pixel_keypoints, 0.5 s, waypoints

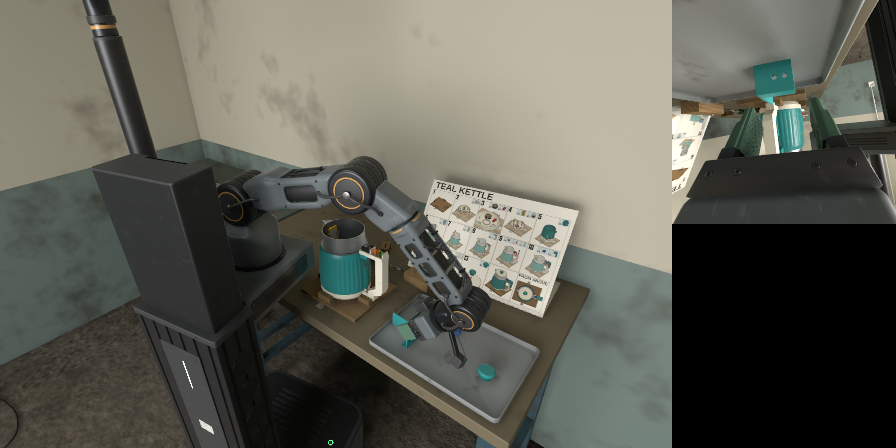R 191 247 911, -43 40 81, -74 36 -57, 59. Base. Camera 736, -6 -88 -47

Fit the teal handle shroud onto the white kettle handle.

R609646522587646519567671521 B500500500
